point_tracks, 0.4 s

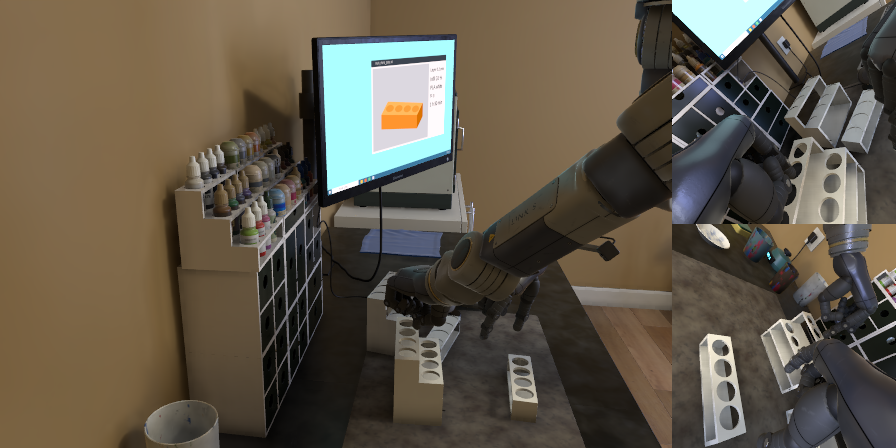R 279 174 940, -19 94 28, -79 3 -61, 52, tips 15 1 124, 15 92 125, 6 44 74, -10 40 66, -21 39 60. L 125 154 872, -12 82 56, 37 56 -74, 0, tips 21 -44 81, 18 -48 125, 6 -44 74, -10 -40 66, -22 -39 60. Camera 537, -1 -96 -29
0: (521.5, 261.0, 0.906)
1: (514.0, 324.0, 0.962)
2: (487.9, 330.1, 0.918)
3: (0.015, 0.001, 0.124)
4: (0.015, 0.092, 0.125)
5: (0.006, 0.044, 0.074)
6: (-0.010, 0.040, 0.066)
7: (-0.021, 0.039, 0.060)
10: (432.0, 262.0, 0.805)
11: (418.7, 326.8, 0.865)
12: (412.6, 317.9, 0.880)
13: (0.021, -0.044, 0.081)
14: (0.018, -0.048, 0.125)
15: (0.006, -0.044, 0.074)
16: (-0.010, -0.040, 0.066)
17: (-0.022, -0.039, 0.060)

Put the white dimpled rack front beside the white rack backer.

0: (492.0, 244.6, 0.957)
1: (498.6, 312.5, 0.986)
2: (459.8, 309.5, 0.974)
4: (0.015, 0.093, 0.125)
5: (0.006, 0.043, 0.074)
10: (432.1, 262.0, 0.805)
11: (418.8, 326.8, 0.865)
12: (412.6, 317.9, 0.880)
13: (0.021, -0.045, 0.081)
14: (0.018, -0.047, 0.125)
15: (0.006, -0.043, 0.075)
16: (-0.010, -0.040, 0.067)
